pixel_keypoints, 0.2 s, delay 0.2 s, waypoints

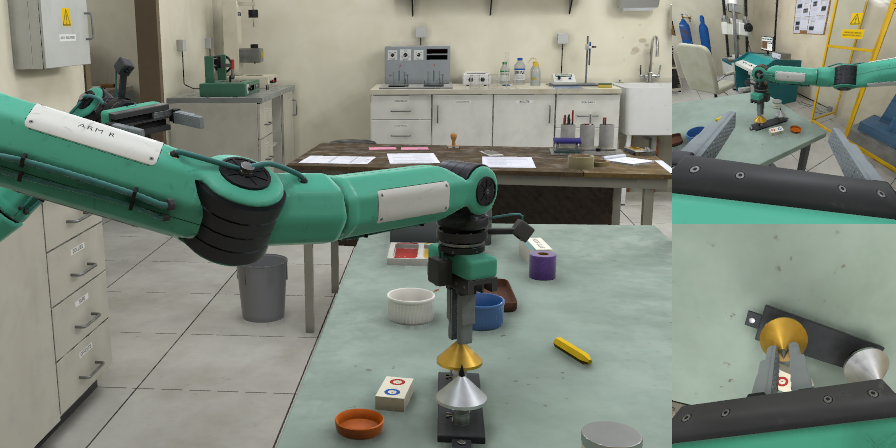R 176 154 1246, 1 98 22, 40 19 -90, 13. L -280 -160 1475, 72 21 -66, -70 25 -67, 110. Camera 509, -1 -98 -22

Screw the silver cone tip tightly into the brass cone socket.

R625537499611658491634661508 L293342499
